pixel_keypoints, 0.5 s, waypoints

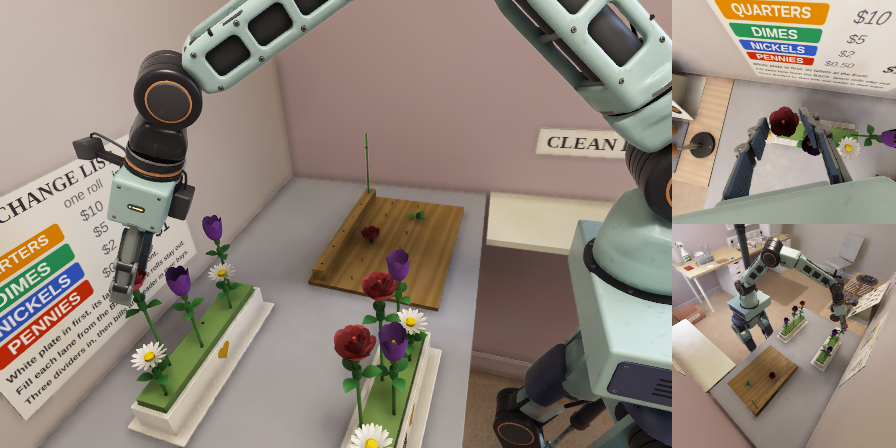R -290 71 574, -40 76 50, -6 -57 82, 55. Base. Camera 615, -8 -84 -54

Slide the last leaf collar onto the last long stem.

R308432472284565474302514477 B500500500
